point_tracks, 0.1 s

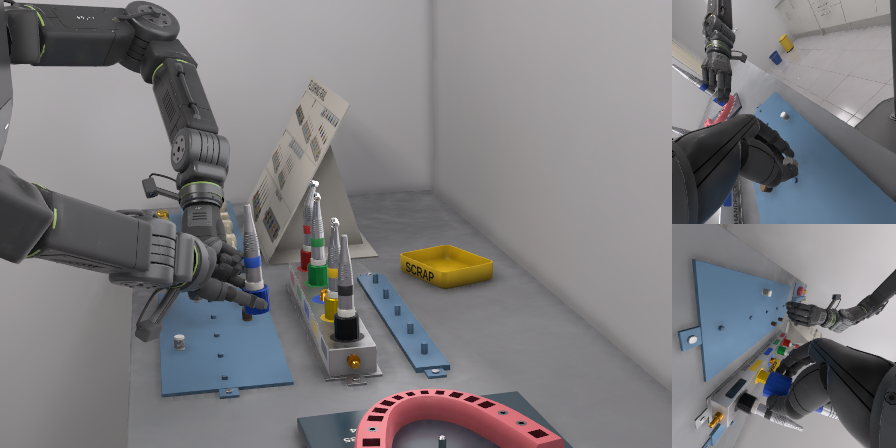R -100 88 1312, 82 39 42, -36 -22 90, 26, tips 13 20 104, 20 58 105, 6 57 105, -9 36 47, -18 35 42. L -199 91 1558, 3 97 25, -7 -25 97, 7, tips 13 -29 105, 18 -49 106, 3 -48 106, -11 -42 102, -23 -43 92. Base. Camera 514, -3 -97 -25
0: (162.9, 259.3, 1.261)
1: (257.3, 302.0, 1.291)
2: (246.1, 291.4, 1.332)
3: (0.013, 0.020, 0.104)
4: (0.020, 0.058, 0.105)
5: (0.006, 0.057, 0.105)
6: (-0.009, 0.036, 0.047)
7: (-0.018, 0.035, 0.042)
10: (189.5, 205.3, 1.528)
11: (195.4, 284.4, 1.571)
12: (194.5, 290.2, 1.545)
13: (0.013, -0.029, 0.105)
14: (0.018, -0.049, 0.106)
15: (0.003, -0.048, 0.106)
16: (-0.011, -0.042, 0.102)
17: (-0.023, -0.043, 0.092)
base: (0.000, 0.000, 0.000)

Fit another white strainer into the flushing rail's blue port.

0: (162.8, 259.2, 1.261)
1: (255.3, 300.1, 1.298)
2: (247.8, 292.9, 1.325)
3: (0.015, 0.041, 0.098)
4: (0.018, 0.046, 0.102)
5: (0.005, 0.047, 0.101)
10: (197.0, 195.5, 1.519)
11: (202.2, 276.1, 1.559)
12: (202.3, 280.2, 1.539)
13: (0.014, -0.038, 0.102)
14: (0.017, -0.043, 0.104)
15: (0.003, -0.045, 0.105)
